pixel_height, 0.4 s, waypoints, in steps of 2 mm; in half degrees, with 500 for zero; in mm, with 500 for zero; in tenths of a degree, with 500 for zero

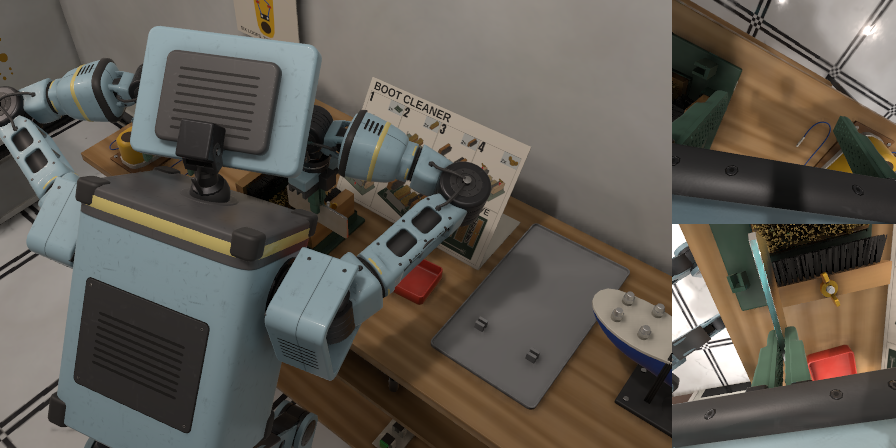R -71 1025 1035, 0 100 0, 65 0 76, 5. L -409 1009 1169, -1 100 -1, -91 0 43, 110. Base. Camera 1955, -2 72 69, 100 3 0

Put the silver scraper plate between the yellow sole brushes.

R266202457500499501495 L168161473500500500500 B500500500
